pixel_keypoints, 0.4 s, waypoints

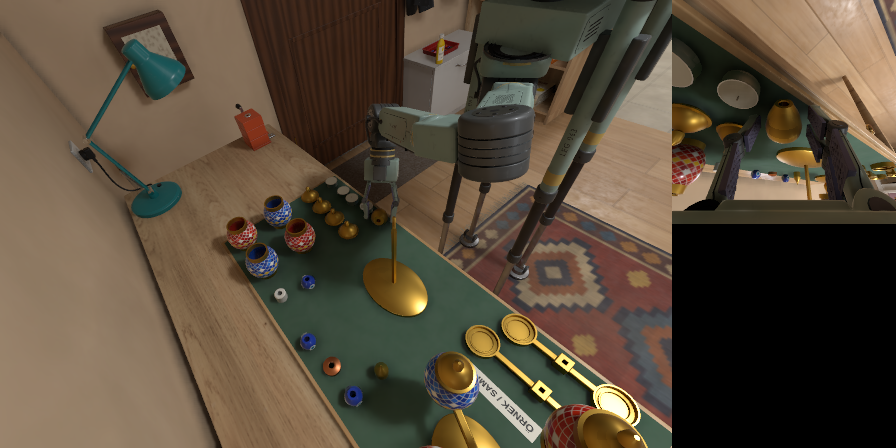R 120 -29 838, 1 94 34, 97 8 -25, 59. Base. Camera 664, -14 -65 -75

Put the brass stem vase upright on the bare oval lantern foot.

R544417500532481497553484503 B500500500
